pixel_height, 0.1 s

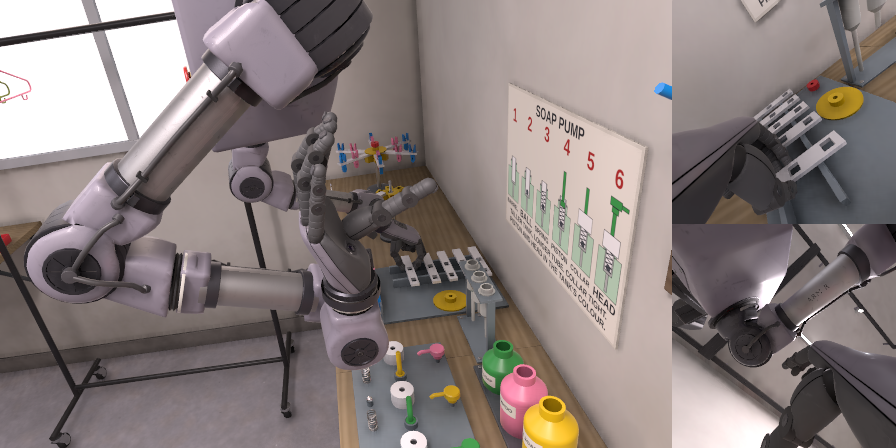R 19 153 443, 65 -75 -12, -76 -65 -8, 96, tips 15 -12 123, 26 105 124, 5 106 125, -16 106 122, -40 102 103. L 102 704 1130, 0 100 0, -100 0 -4, 16, tips 14 -32 123, 22 -64 125, 5 -63 124, -12 -41 58, -27 -38 54. Base. Camera 747, -6 44 90, 99 14 0

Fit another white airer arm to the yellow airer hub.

Rt500500500i500500500m500500500r500500500 L407264043500500500485t503479492i499513496m500511495r500499498l500499498
